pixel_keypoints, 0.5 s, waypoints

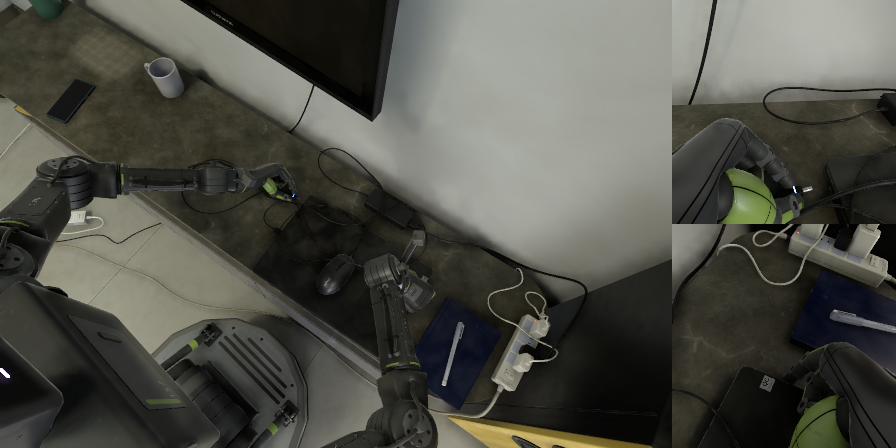R 188 142 1027, 0 -3 100, 80 60 2, 51, tips 16 2 124, 15 91 125, 6 44 74, -10 40 66, -21 39 59. L -122 -82 1126, 57 55 61, -43 83 -35, 0, tips 16 -36 124, 16 -56 125, 7 -45 62, -10 -43 56, -22 -42 51. Camera 1029, 0 -38 -93

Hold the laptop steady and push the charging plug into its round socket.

R582596500563571501584595499t498501500i500500500m500500500r500500500l500500500 L425421495455466496459452499t500489497i502510496m500500500r500500500l501500500
